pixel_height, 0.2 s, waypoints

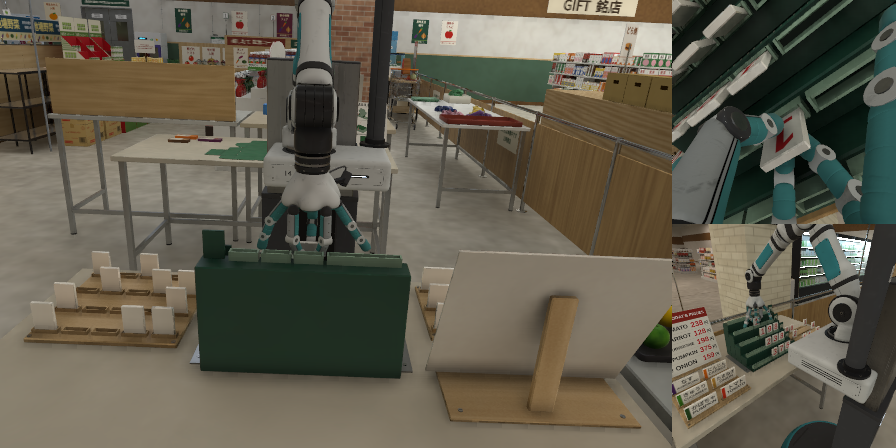R -31 345 809, 0 100 0, -2 0 -100, 13, tips 0 -15 147, 100 -32 140, 9 11 147, -8 12 146, -89 -29 145. Base. Camera 531, 1 34 94, 100 -4 0

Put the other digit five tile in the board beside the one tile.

R309251186500500500505t500498500i506498495m501502500r499502500l489496494 B500500500
